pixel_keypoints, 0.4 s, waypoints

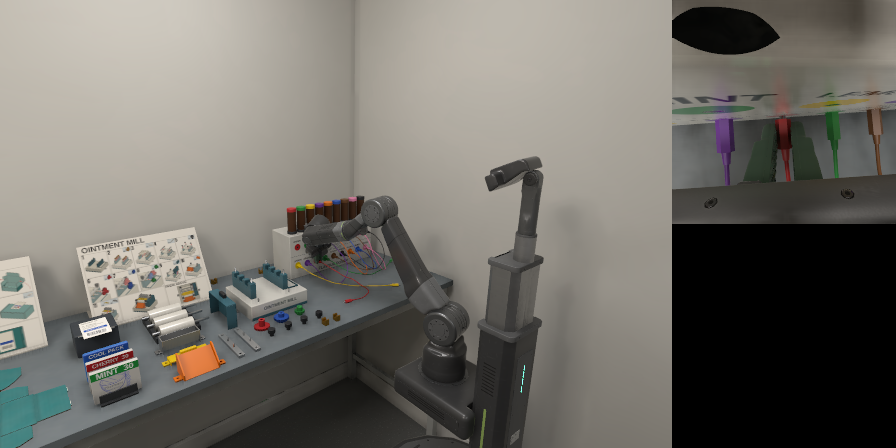R -80 163 1887, -4 69 72, 75 -46 48, 12. Base. Camera 732, -1 -96 -27

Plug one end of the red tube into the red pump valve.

R481526503479552505482549502
